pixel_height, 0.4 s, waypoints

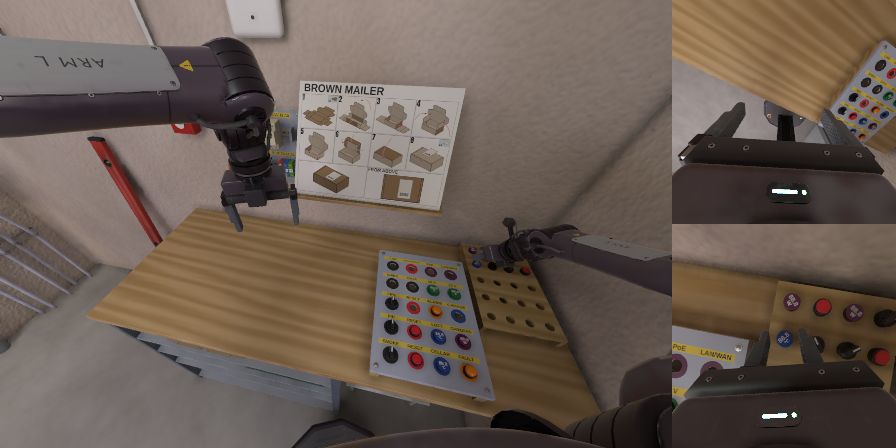R 523 640 497, -3 87 50, 100 0 6, 40. L -149 334 355, 0 100 0, 98 0 18, 110. Base. Camera 734, 0 69 72, 100 0 0

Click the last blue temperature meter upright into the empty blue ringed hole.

R478261063 L267221400 B500500500
